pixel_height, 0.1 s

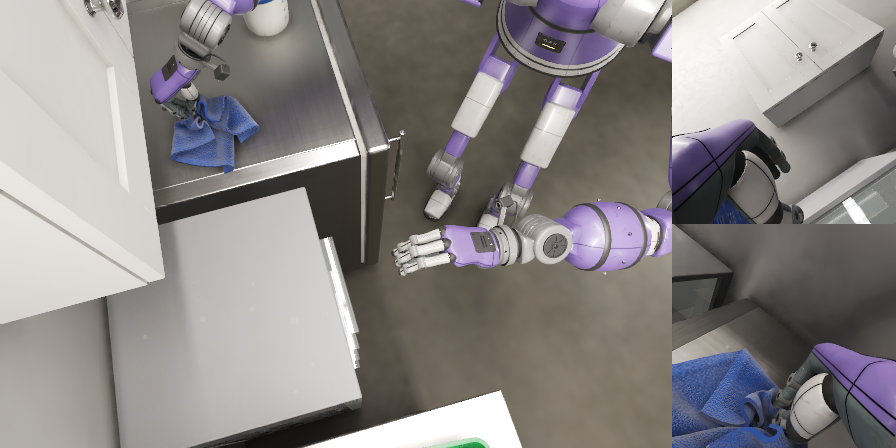R -349 843 579, -1 100 0, -94 -1 -34, 0, tips 15 37 124, 21 50 125, 4 47 125, -12 47 122. L 81 779 243, -85 49 -17, 48 87 9, 40, tips 15 -19 125, 21 -74 125, 4 -75 125, -12 -75 122. Camera 865, -5 93 36, 100 5 0

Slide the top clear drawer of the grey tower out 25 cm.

R198123021500500499500t510553461i496466478m502483488r500500500 L393264056498497511500t500500500i500500500m500500500r500500500
